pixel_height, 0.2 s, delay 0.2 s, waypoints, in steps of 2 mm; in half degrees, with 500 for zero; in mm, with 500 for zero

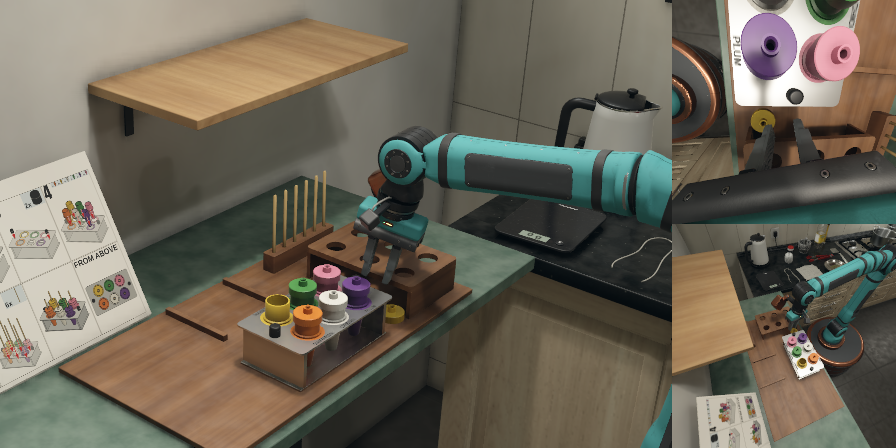R 108 896 1679, -18 98 6, -92 -19 35, 27. Camera 1885, 2 43 90, 100 -4 0

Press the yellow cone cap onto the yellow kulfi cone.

R387283486493521487500
